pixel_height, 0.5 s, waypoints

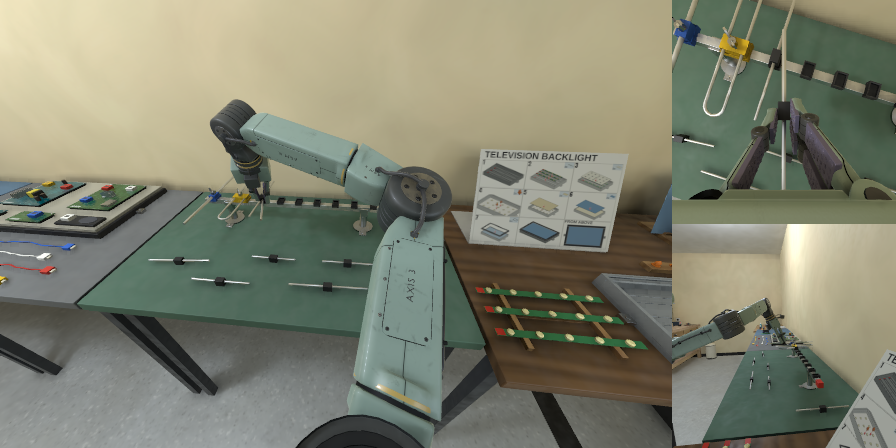R -217 331 571, -9 89 44, 98 0 20, 15. Base. Camera 505, 0 61 79, 100 0 0

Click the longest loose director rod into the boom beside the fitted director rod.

R273191150501533499485 B500500500
